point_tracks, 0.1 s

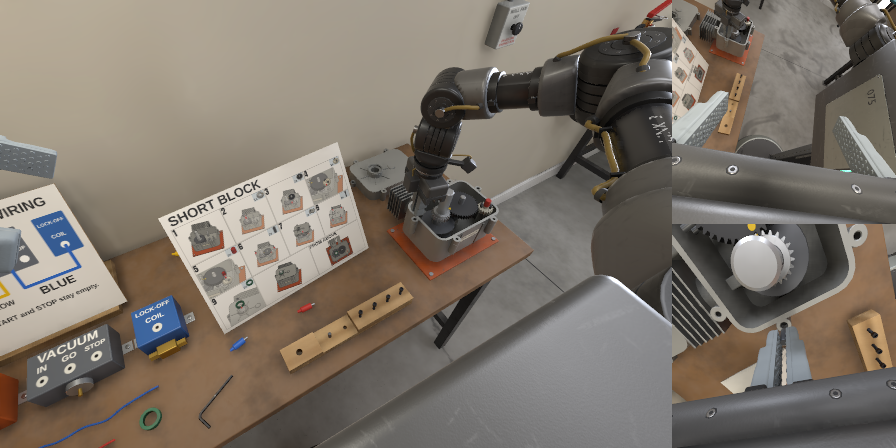R 196 -37 795, 0 64 77, 27 74 -62, 7. L -192 -17 198, 78 16 60, 47 48 -74, 110. Base. Camera 744, 0 -64 -77
0: (427.1, 169.4, 0.702)
1: (414.3, 203.7, 0.803)
2: (418.9, 211.5, 0.786)
10: (-420.6, 126.4, 0.125)
11: (-22.4, 253.2, 0.149)
12: (34.8, 157.7, 0.246)
base: (0.000, 0.000, 0.000)

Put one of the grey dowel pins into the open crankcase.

0: (426.3, 174.1, 0.712)
1: (414.3, 208.3, 0.811)
2: (417.7, 214.2, 0.799)
10: (-419.5, 126.1, 0.125)
11: (-21.4, 252.9, 0.150)
12: (35.3, 157.5, 0.246)
